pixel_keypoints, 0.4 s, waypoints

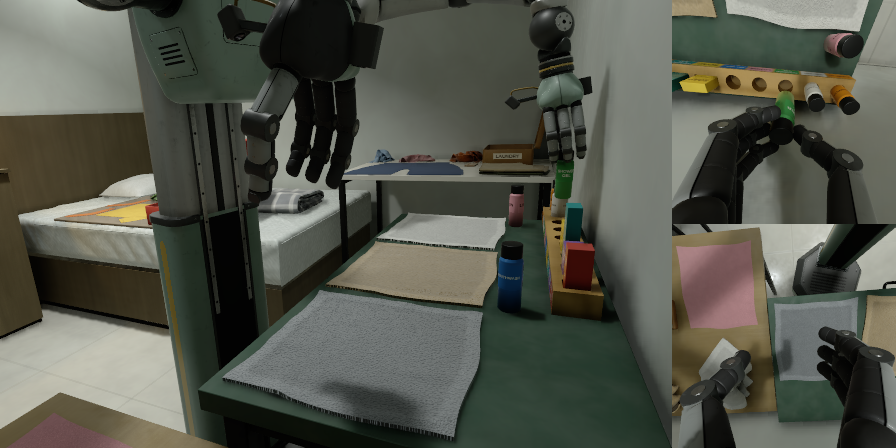R -41 -47 387, -18 92 34, 40 -25 88, 78, tips 0 -49 145, 23 47 147, 0 47 147, -23 47 147. L 449 -140 829, 20 97 14, 41 -21 89, 22, tips 0 18 144, 23 -13 145, 0 -22 147, -23 -12 145. Base. Camera 1121, -5 -97 -25

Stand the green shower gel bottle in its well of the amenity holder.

R475211498423436493478412503t500499500i500500500m500500500r500500500 L718331512726421505726423520t500494498i500500500m500511497r500500500 B500500500
